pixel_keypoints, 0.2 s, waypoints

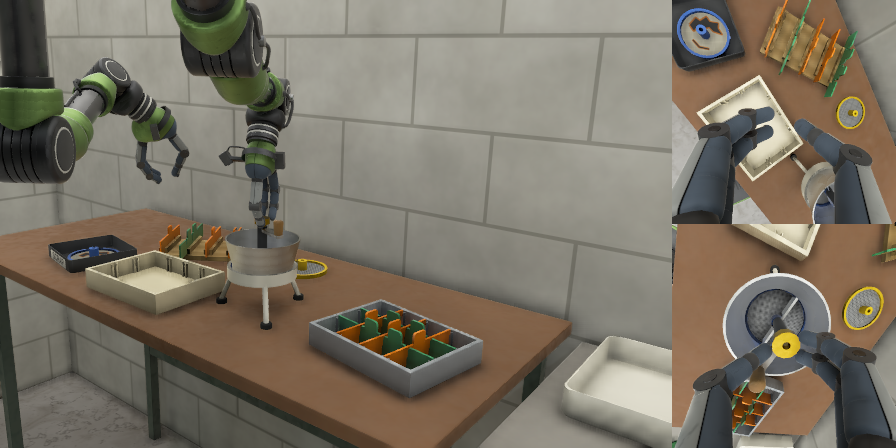R -143 -16 1241, 0 92 39, 18 -39 90, 26, tips 0 -22 144, 12 24 147, -12 19 146. L -375 -114 1380, 5 80 59, 95 -22 21, 22, tips 0 20 145, 12 -19 147, -12 -19 147. Base. Camera 497, 3 -97 -25

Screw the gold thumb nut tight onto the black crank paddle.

R424402502423494504429483500t500501501i500497500m500497500 L318349500341419501318425500t500500500i500500500m500499500 B500500500
